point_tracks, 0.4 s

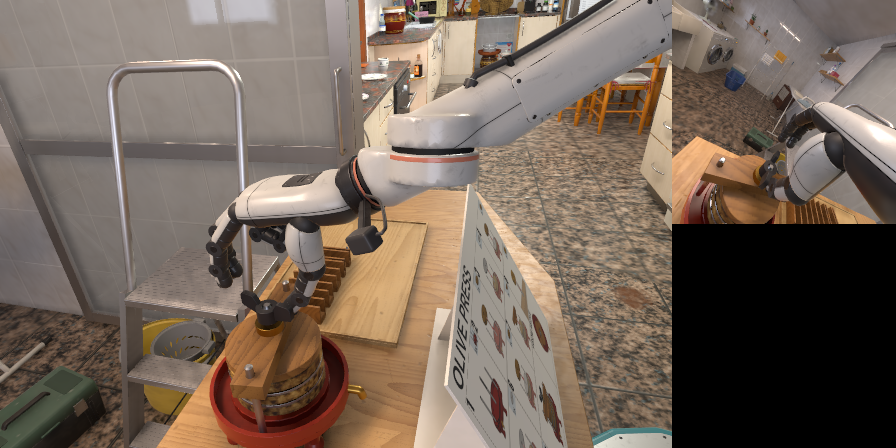R -99 81 580, -25 78 57, -89 -42 18, 71, tips 21 20 177, 34 112 178, 9 112 178, -14 57 94, -30 55 85. Base. Camera 555, -7 -88 -47
0: (276.0, 211.8, 0.512)
1: (290.0, 300.4, 0.572)
2: (230.4, 269.6, 0.588)
3: (0.021, 0.020, 0.177)
4: (0.034, 0.112, 0.178)
5: (0.009, 0.112, 0.178)
6: (-0.014, 0.057, 0.094)
7: (-0.030, 0.055, 0.085)
base: (0.000, 0.000, 0.000)

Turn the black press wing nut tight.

0: (239.4, 224.7, 0.492)
1: (257.7, 315.1, 0.552)
2: (197.1, 282.7, 0.568)
3: (0.023, 0.021, 0.176)
6: (-0.014, 0.057, 0.093)
7: (-0.030, 0.056, 0.084)
